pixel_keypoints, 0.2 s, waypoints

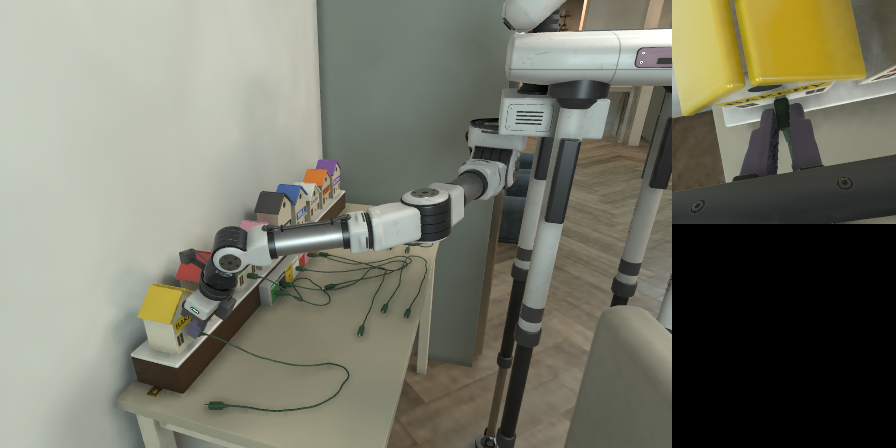R -281 212 855, -44 75 50, 32 -39 86, 12. Base. Camera 642, -3 -92 -40

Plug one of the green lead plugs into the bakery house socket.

R377596505356658510361650498 B500500500
